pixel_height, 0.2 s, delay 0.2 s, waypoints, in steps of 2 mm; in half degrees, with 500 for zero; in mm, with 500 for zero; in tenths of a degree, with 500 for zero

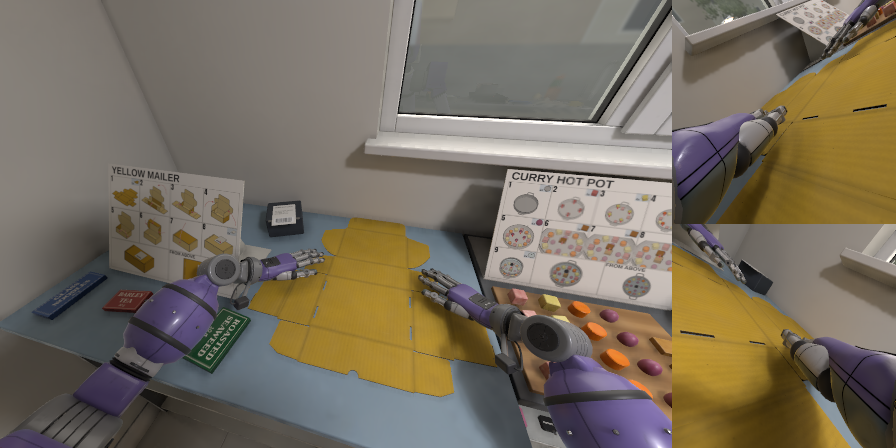R 271 520 317, -14 95 29, -42 -33 85, 29, tips 55 104 74, 26 142 99, 4 153 102, -18 145 98. L -113 521 410, 26 94 20, -76 33 -56, 30, tips 55 -103 75, 27 -143 97, 5 -153 102, -18 -145 98. Base. Camera 1282, 0 60 80, 100 0 0

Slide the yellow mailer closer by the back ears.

R441316374501499499501t500500500i500502497r500500499 L296286373499500501499t500500500i500500500m500500500r500501500 B501500500
